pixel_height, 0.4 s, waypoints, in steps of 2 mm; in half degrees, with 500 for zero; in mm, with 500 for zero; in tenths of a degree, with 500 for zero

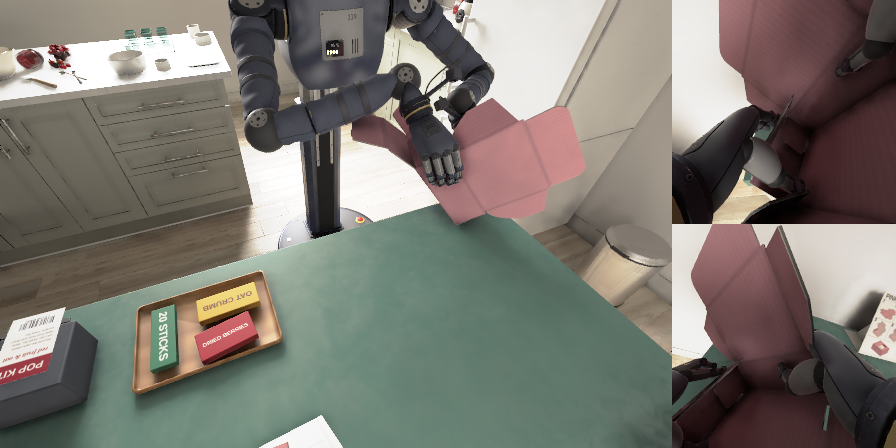R 248 409 575, 37 93 -8, 21 -17 -96, 0, tips 20 52 116, 20 65 126, 4 60 124, -12 57 122, -28 59 109. L 323 495 652, -27 87 -41, -59 19 79, 96, tips 15 8 123, 22 -108 123, 4 -106 125, -12 -107 122, -28 -104 102. Base. Camera 1419, 0 70 72, 100 0 0

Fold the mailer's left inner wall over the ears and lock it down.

R447179501500500508500t499510495i500479493m500494498r500498500l500498500 L459185460500503500500t500500499i506504501m500500500r500500500l500500500 B500500501
